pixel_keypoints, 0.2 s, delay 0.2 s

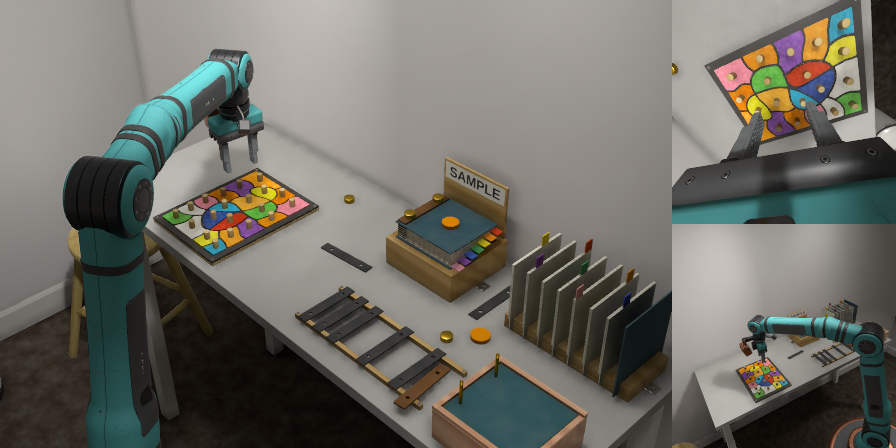R -212 -138 2036, 4 81 58, -84 35 -43, 55. Base. Camera 1212, -4 -81 -58

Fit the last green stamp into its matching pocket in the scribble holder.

R387314491412376494372397489 B500500500
